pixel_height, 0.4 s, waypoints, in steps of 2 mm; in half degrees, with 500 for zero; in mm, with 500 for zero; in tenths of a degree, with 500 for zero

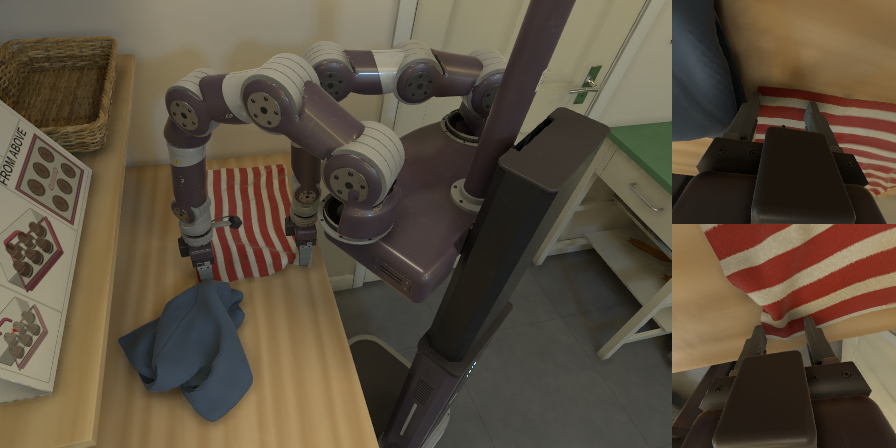R -21 892 760, -1 100 0, -17 0 98, 56. L -255 895 687, 1 100 0, -31 0 95, 65. Base. Camera 1755, 5 72 69, 100 -7 0

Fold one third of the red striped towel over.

R302251429 L206270428 B500500500
